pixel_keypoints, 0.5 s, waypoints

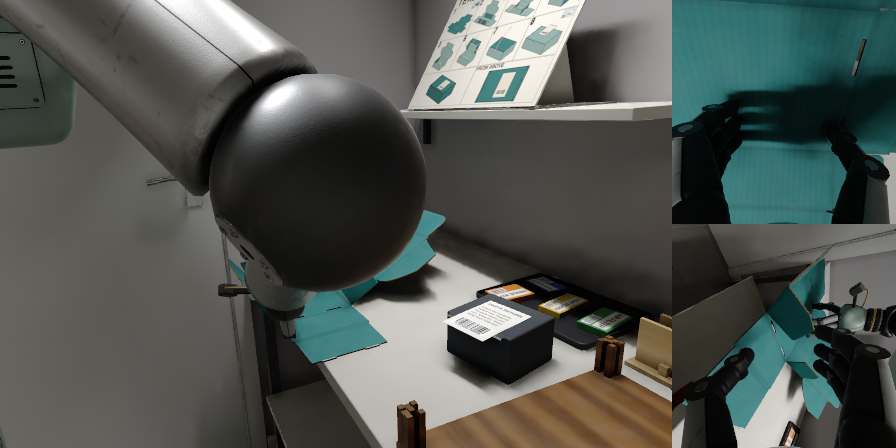R -82 133 776, -3 29 96, -9 -95 29, 69, tips 0 -44 145, 23 43 147, 0 43 147, -23 43 147. L -72 124 1048, 6 97 25, -38 -21 90, 100, tips 0 59 146, 23 -58 146, 0 -59 146, -23 -58 146. Base. Camera 1186, -6 -96 -26

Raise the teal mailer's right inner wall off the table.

R426646456452694461457608457t500499500i500499501m500499501r500499501 L465512498460571499476597507t500499499i500501501m500501501r500501501 B500500500
